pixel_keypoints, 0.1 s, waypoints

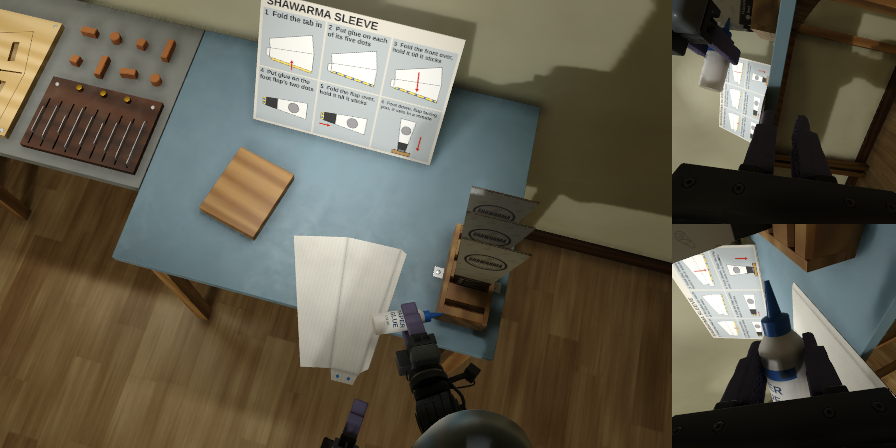R 140 178 1235, -18 -72 66, 1 67 74, 39. L 47 369 1290, 35 -87 35, 0 37 93, 20. Base. Camera 2091, 0 -35 -94

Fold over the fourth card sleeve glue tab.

R547681509528614537529627511 L513811521532729522534724523 B500500500
